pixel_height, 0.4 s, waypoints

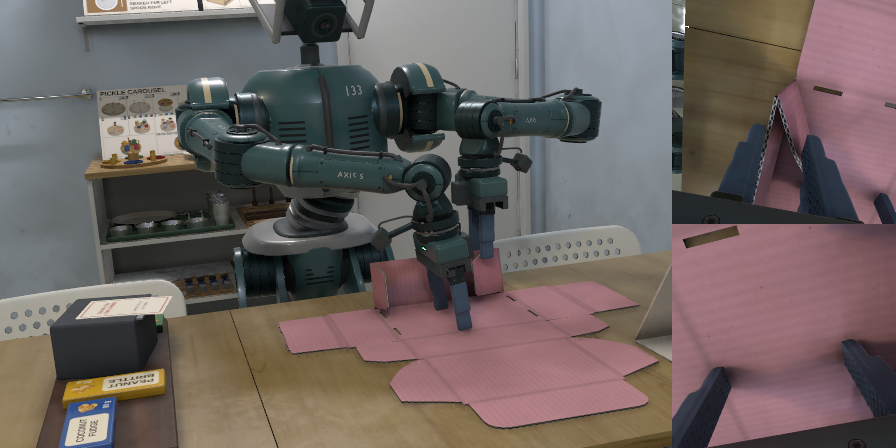R 151 382 1103, 14 99 3, -21 0 98, 88. L 219 318 1218, 0 100 -1, 21 -1 -98, 30. Base. Camera 398, -1 21 98, 100 6 0

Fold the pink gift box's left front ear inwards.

R448288052501511500522 L491225121497473503499 B500500500
